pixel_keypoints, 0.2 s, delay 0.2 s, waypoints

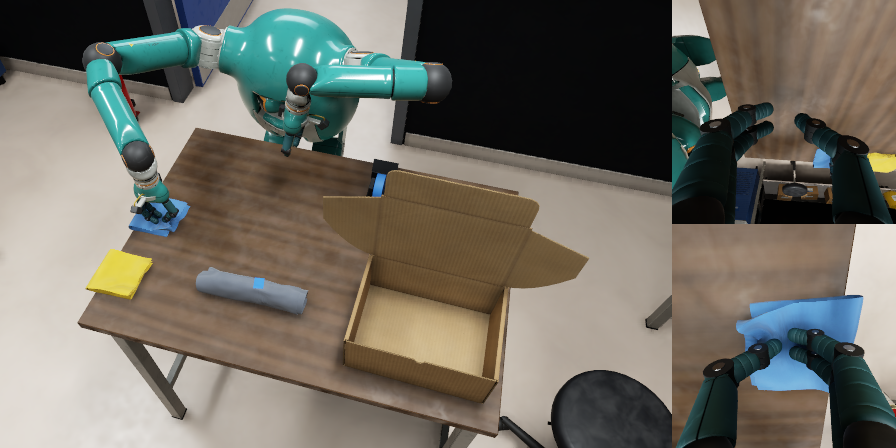R -472 -16 1462, -2 61 79, -97 -21 14, 6, tips 0 -11 141, 12 12 144, -12 13 144. L -120 -204 1410, -19 51 84, -26 80 -55, 23, tips 0 21 146, 12 -20 147, -12 -19 147. Base. Camera 1184, 1 -60 -80

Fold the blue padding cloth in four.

R315446500332491500320487500t500495503i500502503m500501502 L459335500450392498456372501t500501500i500499500m500500500 B500500500
